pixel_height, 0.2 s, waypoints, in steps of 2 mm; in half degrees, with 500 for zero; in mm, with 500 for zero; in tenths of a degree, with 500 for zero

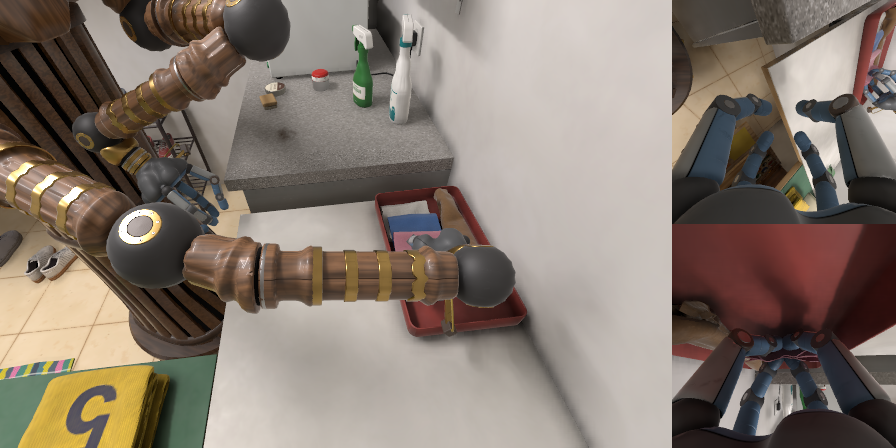R 174 567 407, 2 76 65, -69 -46 56, 6, tips 0 -14 176, 12 -4 174, -2 11 174, -13 2 174. L -335 536 535, 64 75 -16, 69 -47 55, 54, tips 0 37 179, 37 0 178, 0 -37 179, -37 0 178. Base. Camera 1419, -4 74 68, 100 5 0

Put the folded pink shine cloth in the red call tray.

R427259425499500500494t500513493i481503488m501481488r519498487 L211215442500500500501t500500499i500500500m500500499r500500500 B500500500
